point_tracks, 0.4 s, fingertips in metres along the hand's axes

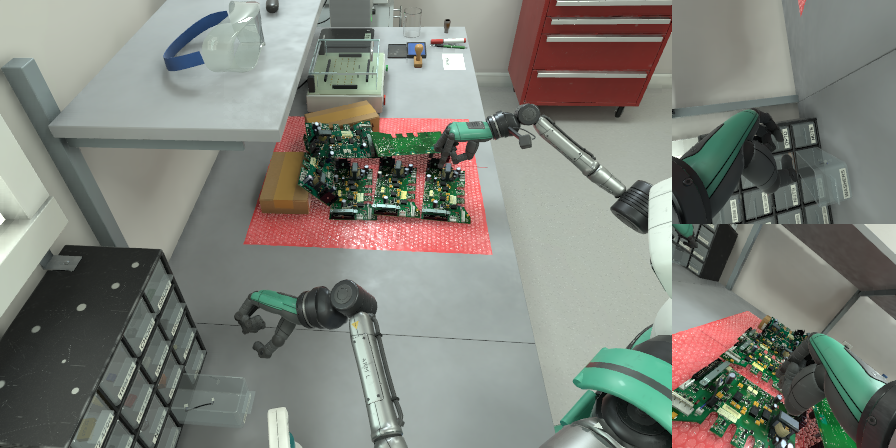R 264 -149 1194, -45 68 57, -89 -35 -28, 0, tips 21 44 80, 17 48 125, 6 43 74, -10 40 66, -22 39 60. L -153 203 827, -66 74 14, 58 61 -54, 12, tips 18 -28 107, 18 -66 108, 7 -43 74, -10 -40 66, -22 -39 60. Camera 829, -4 -72 -70
0: (471.1, 123.9, 1.126)
1: (444.7, 164.3, 1.197)
2: (438.0, 161.2, 1.191)
3 thumb: (0.021, 0.044, 0.080)
4 index: (0.017, 0.048, 0.125)
5 middle: (0.006, 0.043, 0.074)
6 ring: (-0.010, 0.040, 0.066)
7 little: (-0.022, 0.039, 0.060)
10: (290.7, 290.7, 0.811)
11: (250.3, 348.3, 0.819)
12: (241.3, 334.4, 0.836)
13 thumb: (0.018, -0.028, 0.107)
14 index: (0.018, -0.066, 0.108)
15 middle: (0.007, -0.043, 0.074)
16 ring: (-0.010, -0.040, 0.066)
17 little: (-0.022, -0.039, 0.060)

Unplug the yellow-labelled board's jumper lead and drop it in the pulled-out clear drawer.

done
